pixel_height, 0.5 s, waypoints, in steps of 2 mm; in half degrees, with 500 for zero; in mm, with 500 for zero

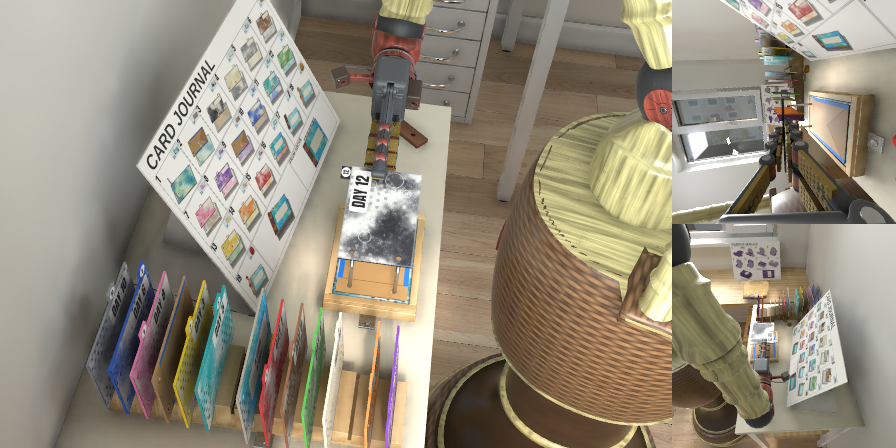R 105 948 890, -13 16 -98, 3 99 16, 2. Camera 1876, 3 77 64, 100 -5 0

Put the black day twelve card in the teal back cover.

R378178455500500500498
